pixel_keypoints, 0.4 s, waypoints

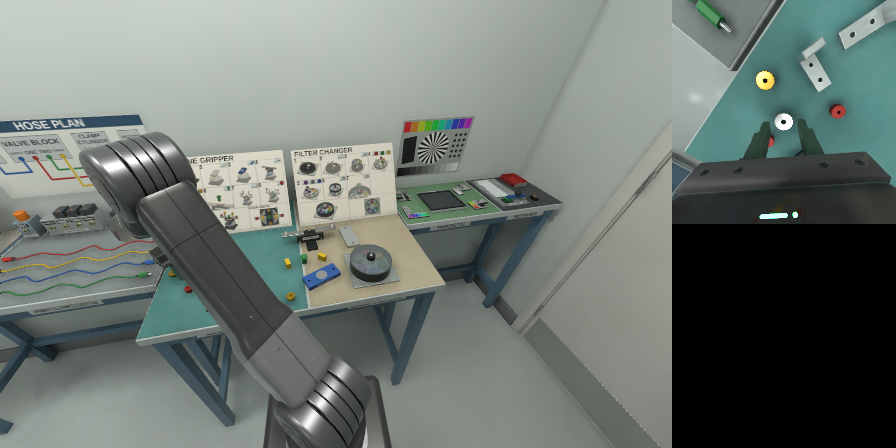R -464 148 795, 0 79 61, 53 -52 67, 39. Base. Camera 648, 0 -79 -62

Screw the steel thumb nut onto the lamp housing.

R340535519346585518362567517 B500500500
